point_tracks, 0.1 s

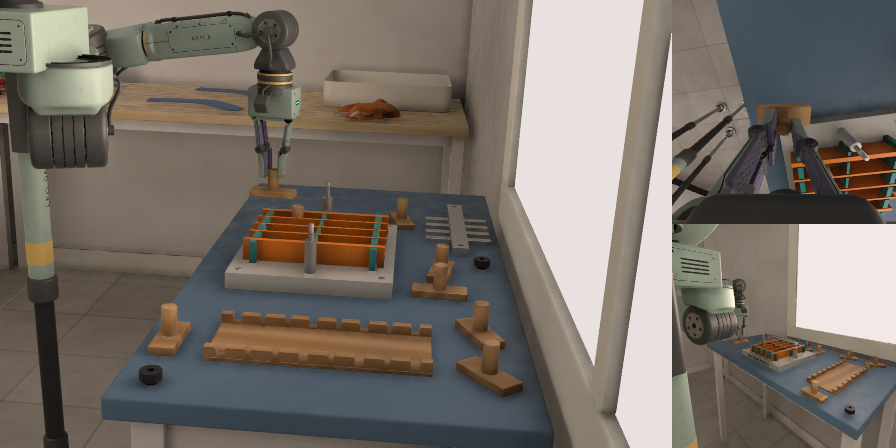R -115 -106 1575, -3 96 29, 97 10 -22, 17. Base. Camera 468, 4 -96 -29
0: (273.6, 100.4, 1.540)
1: (263.0, 164.6, 1.579)
2: (282.4, 166.4, 1.570)
base: (0.000, 0.000, 0.000)

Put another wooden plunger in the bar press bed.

0: (279.1, 85.7, 1.486)
1: (270.4, 152.9, 1.524)
2: (285.6, 154.1, 1.519)
